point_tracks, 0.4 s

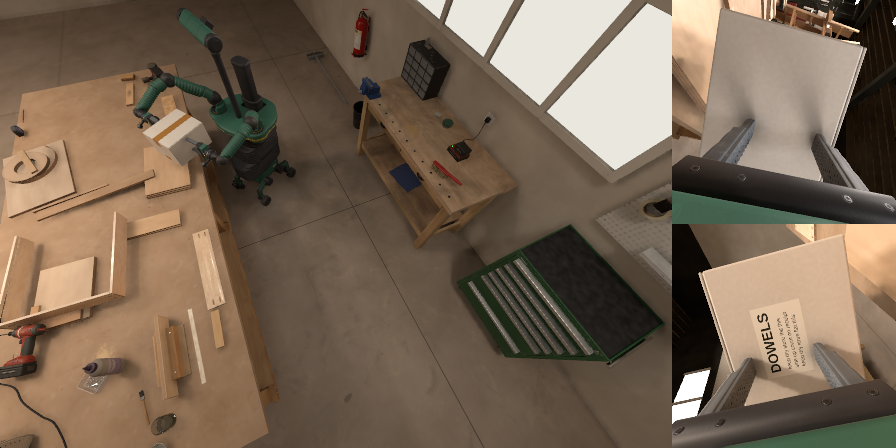R -1188 -655 1714, 82 53 -22, -5 45 89, 80. L -967 -531 1658, -87 -45 18, 4 -44 -90, 80. Base. Camera 1493, 4 -45 -89
0: (151.5, 120.6, 1.741)
1: (158.7, 122.3, 1.669)
2: (167.0, 133.7, 1.759)
10: (204.2, 150.7, 1.637)
11: (186.5, 137.9, 1.614)
12: (193.7, 148.8, 1.703)
base: (0.000, 0.000, 0.000)

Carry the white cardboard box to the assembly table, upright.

0: (152.9, 120.8, 1.734)
1: (159.9, 122.2, 1.661)
2: (168.3, 133.8, 1.750)
10: (202.4, 148.8, 1.636)
11: (184.7, 136.1, 1.614)
12: (192.0, 147.2, 1.704)
base: (-0.006, -0.014, -0.045)
